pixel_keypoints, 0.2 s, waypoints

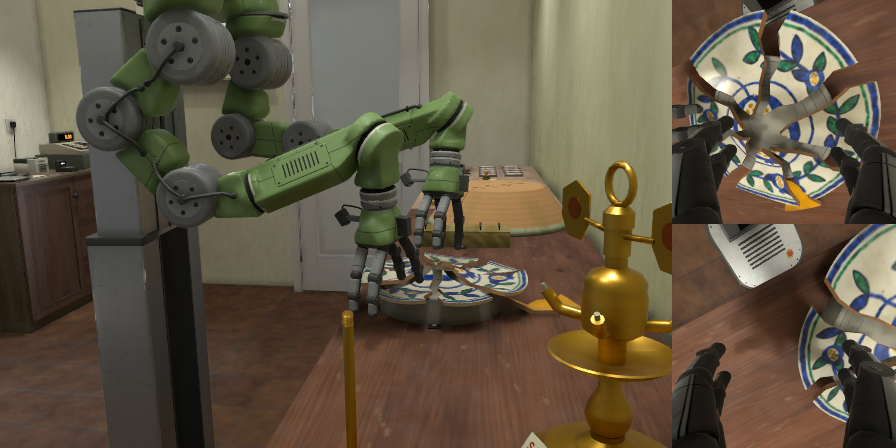R 87 112 1054, 12 95 30, 60 -31 74, 126, tips 19 -73 147, 18 73 147, -18 73 147, -18 -73 147. L 203 37 1238, -8 100 -1, 47 4 88, 113, tips 19 65 147, 18 -64 147, -18 -65 147, -18 65 147. Base. Camera 392, -3 -98 -19

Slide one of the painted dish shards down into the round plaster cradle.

R544504502526631502572581501t500500500i500500500m500500500r500501500 L606442501613532503589531500t500500500i500500500m500500500r500500500 B500501500
